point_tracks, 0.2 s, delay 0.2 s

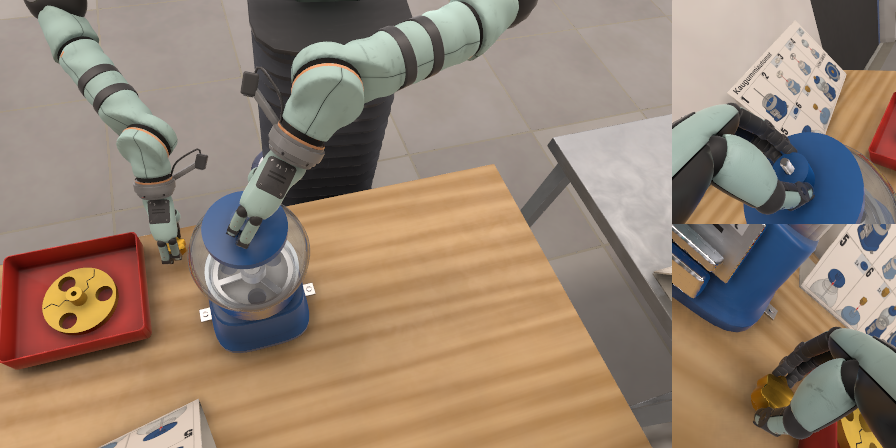R -293 40 861, -7 50 86, 11 87 -49, 29, tips 12 17 105, 18 58 105, 4 59 105. L -119 -5 598, -43 39 81, 24 -82 52, 26, tips 13 -18 104, 18 -57 106, 3 -58 105. Camera 825, 8 -50 -86
0: (158.9, 210.9, 0.758)
1: (176.0, 233.3, 0.873)
2: (174.4, 257.0, 0.849)
3: (0.012, 0.017, 0.105)
4: (0.018, 0.058, 0.105)
5: (0.004, 0.059, 0.105)
10: (271.3, 173.8, 0.501)
11: (247.5, 204.2, 0.610)
12: (234.9, 233.8, 0.586)
13: (0.013, -0.018, 0.104)
14: (0.018, -0.057, 0.106)
15: (0.003, -0.058, 0.105)

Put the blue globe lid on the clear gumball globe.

0: (145.4, 185.0, 0.693)
1: (163.4, 216.8, 0.804)
2: (166.0, 233.7, 0.789)
3: (0.013, 0.035, 0.101)
4: (0.018, 0.048, 0.102)
5: (0.005, 0.053, 0.104)
10: (271.3, 172.9, 0.500)
11: (248.3, 201.6, 0.611)
12: (234.0, 235.3, 0.584)
13: (0.013, -0.016, 0.105)
14: (0.018, -0.061, 0.106)
15: (0.003, -0.062, 0.105)
